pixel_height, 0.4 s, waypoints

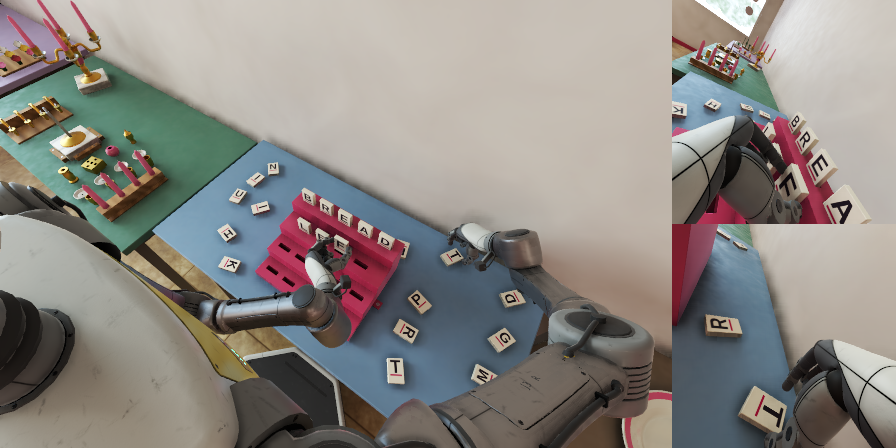R 356 815 435, -1 100 2, -37 -2 93, 35, tips 13 15 134, 16 86 136, 6 47 80, -11 44 72. L -4 691 391, 52 38 76, 83 -4 -55, 23, tips 14 -22 134, 16 -74 135, 7 -49 68, -11 -47 60. Base. Camera 852, -1 83 55, 100 2 0

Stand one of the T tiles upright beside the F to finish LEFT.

R456250037500500500501t499500500m500500500r500500500 L338244161500500500484t501491499i501508498m500500500r500500500
